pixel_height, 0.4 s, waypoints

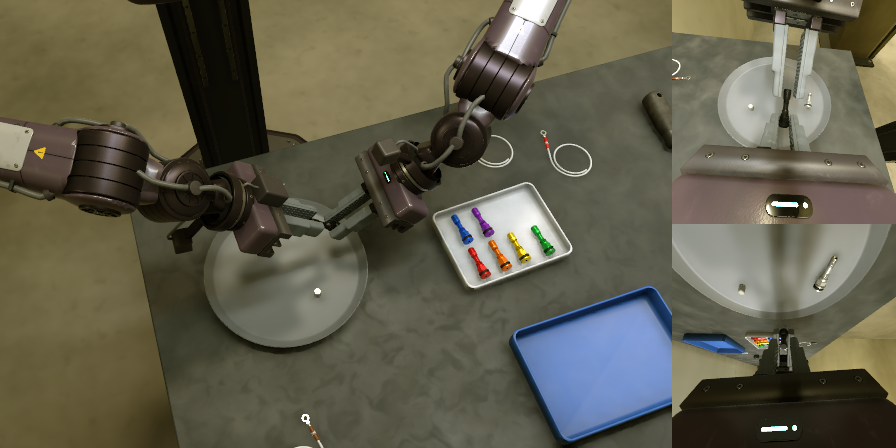R -27 726 406, 69 69 21, -37 9 93, 17. L 10 756 417, -73 64 -24, -32 0 95, 15. Base. Camera 824, 1 88 48, 100 -1 0

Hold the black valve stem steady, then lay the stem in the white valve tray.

R309220098424424477500 L336224069500500500485 B500500500
